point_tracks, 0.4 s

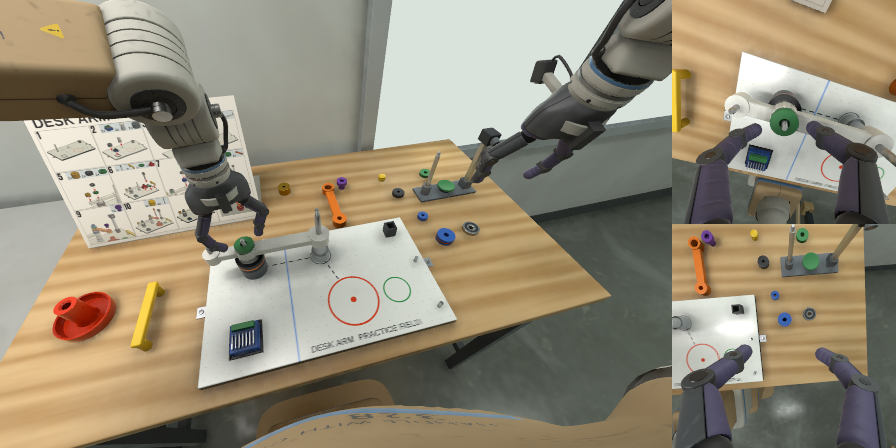R 280 -82 407, -3 42 91, 99 -9 8, 74, tips 0 -46 146, 0 45 147. L -182 26 471, 0 65 76, 84 -41 36, 52, tips 0 34 146, 0 -34 146. Base. Head -13 49. Camera 1322, 0 -66 -75
0: (570.8, 112.9, 0.298)
1: (478.1, 175.1, 0.403)
2: (532.0, 170.9, 0.410)
3: (0.000, -0.046, 0.146)
4: (0.000, 0.045, 0.147)
10: (216.4, 189.0, 0.380)
11: (257.3, 228.9, 0.484)
12: (220.6, 245.2, 0.458)
13: (0.000, 0.034, 0.146)
14: (0.000, -0.034, 0.146)
base: (0.000, 0.000, 0.000)
head: (-0.222, 0.849)

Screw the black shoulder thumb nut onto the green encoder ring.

0: (556.8, 140.4, 0.365)
1: (490.5, 188.5, 0.473)
2: (530.8, 193.7, 0.463)
3: (0.000, -0.034, 0.146)
4: (0.000, 0.033, 0.147)
10: (141.4, 164.9, 0.300)
11: (207.8, 214.7, 0.409)
12: (160.3, 233.3, 0.384)
13: (0.000, 0.035, 0.146)
